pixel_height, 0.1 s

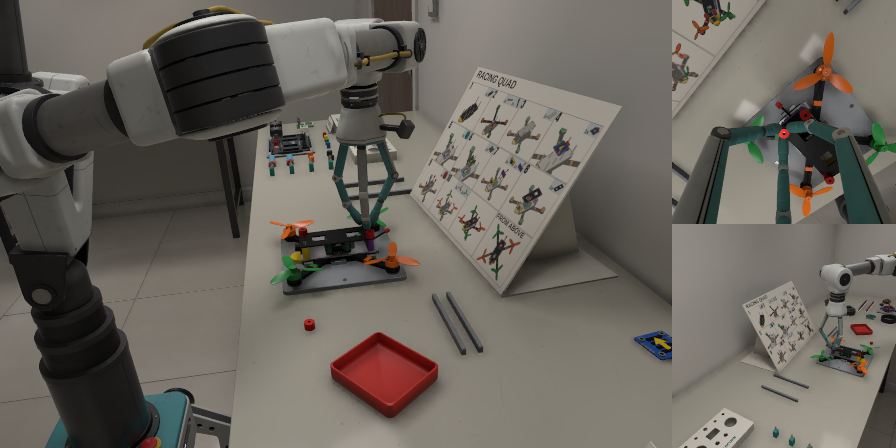R 26 369 799, 0 100 0, -90 0 -43, 10, tips 0 -10 199, 10 4 199, -11 5 199. Base. Camera 428, -3 42 91, 100 8 0

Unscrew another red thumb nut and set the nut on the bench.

R365219059500424500490t500508497i489495495m512495496 B500500500
